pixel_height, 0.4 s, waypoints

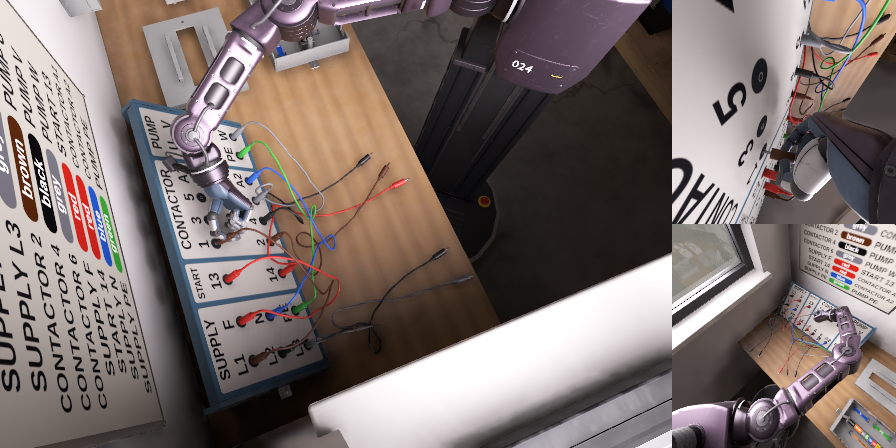R -166 791 247, -9 30 -95, 72 68 15, 0, tips 10 30 90, 15 48 92, 6 38 53, -8 36 47, -18 36 43. Base. Camera 958, 4 94 34, 100 -4 0

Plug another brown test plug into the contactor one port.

R215244160503504502499t509525481i507473476m500500500l500500500 B500500500
